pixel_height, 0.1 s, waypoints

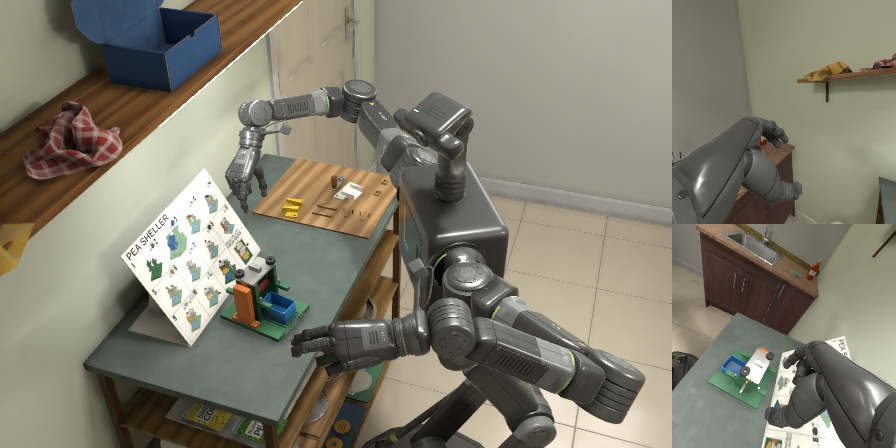R -247 1082 1575, 14 99 -7, -49 1 -87, 44, tips 15 6 124, 15 87 126, 6 44 74, -10 40 66, -21 39 60. L -61 874 849, -67 65 35, 73 50 47, 61, tips 15 -8 124, 24 -85 125, 6 -85 125, -10 -40 66, -21 -39 59. Base. Camera 1382, -2 59 80, 100 3 0

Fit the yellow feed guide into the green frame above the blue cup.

R264178300508575506499t500501500i500500500m500500500r500500500l500501499 L316346508500499500501t500500500i500500500m500500500r500500500l500500500 B499500500
